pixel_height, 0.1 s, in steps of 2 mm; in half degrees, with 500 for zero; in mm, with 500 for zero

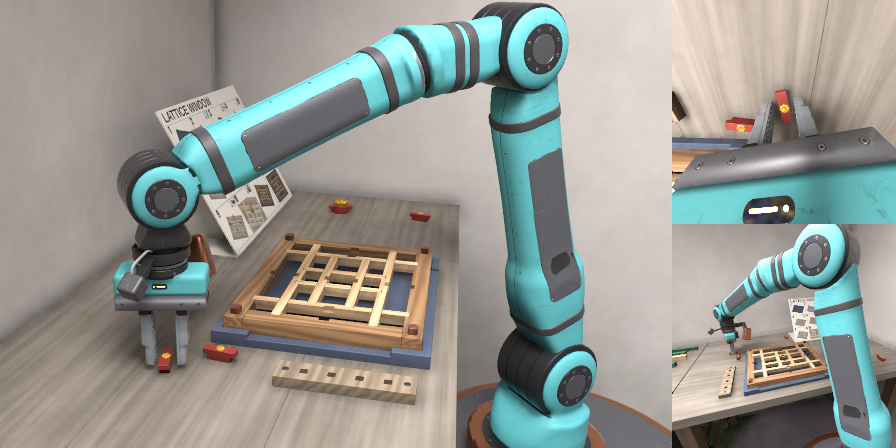R -205 444 758, 0 100 0, -100 0 -8, 28. Camera 1264, 1 32 95, 100 -4 0

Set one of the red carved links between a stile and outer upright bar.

R166356408
